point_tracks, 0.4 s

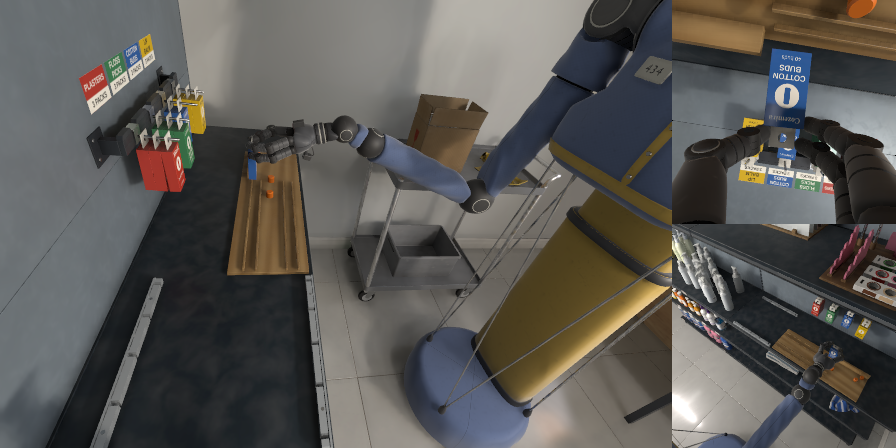R -235 -230 909, -99 17 -1, 13 71 -69, 35, tips 0 -29 176, 15 32 179, -15 25 177. Base. Camera 583, 14 -77 -63
0: (294.8, 136.6, 0.911)
1: (254.3, 138.5, 0.928)
2: (253.4, 148.8, 0.891)
3: (0.000, -0.029, 0.176)
4: (0.015, 0.032, 0.179)
5: (-0.015, 0.025, 0.177)
base: (0.000, 0.000, 0.000)

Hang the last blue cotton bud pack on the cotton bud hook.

0: (278.5, 108.6, 0.834)
1: (234.6, 112.9, 0.847)
2: (233.1, 119.8, 0.818)
3: (0.000, -0.023, 0.176)
4: (0.015, 0.024, 0.177)
